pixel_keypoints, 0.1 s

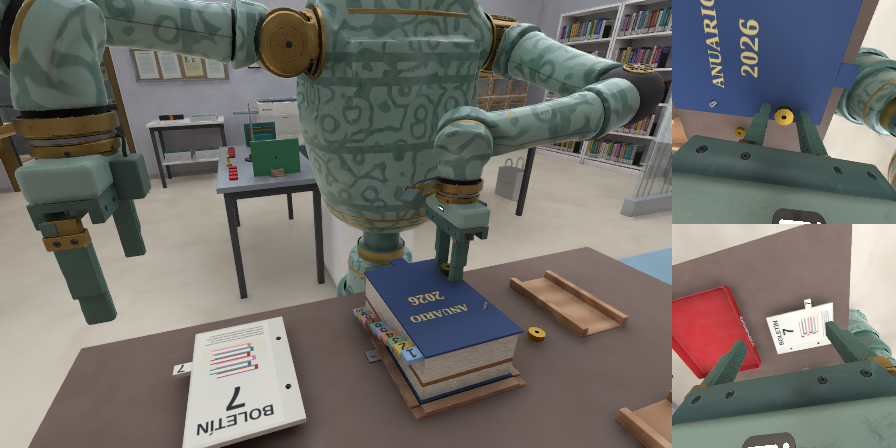R -217 48 337, 2 91 41, -28 -38 88, 110. L 189 71 567, 3 92 39, -20 -38 90, 38. Base. Camera 403, -3 -92 -40

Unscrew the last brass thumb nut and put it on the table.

R244391500 L618462500604555484616571517 B500500500
